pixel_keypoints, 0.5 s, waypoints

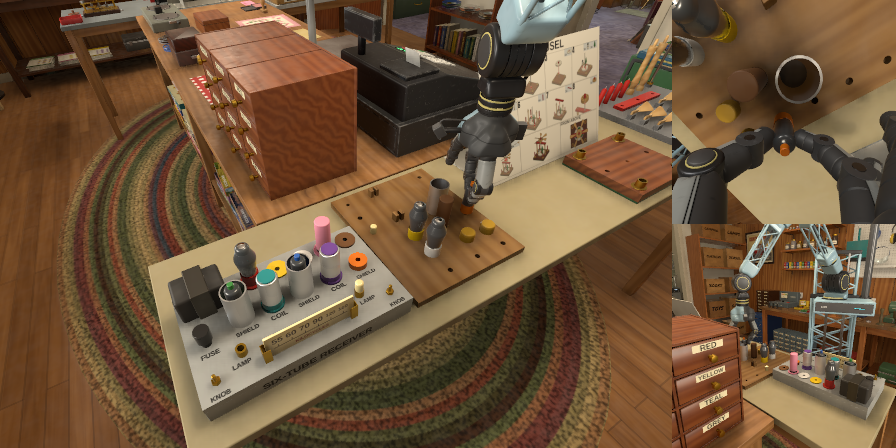R 288 -75 767, 3 73 68, 9 -68 73, 17, tips 0 -21 174, 30 108 169, 0 19 177, -30 105 172. Camera 560, -3 -73 -68

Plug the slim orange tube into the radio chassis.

R644310376630406397627396385t500534482i500489507m500449466r500504498
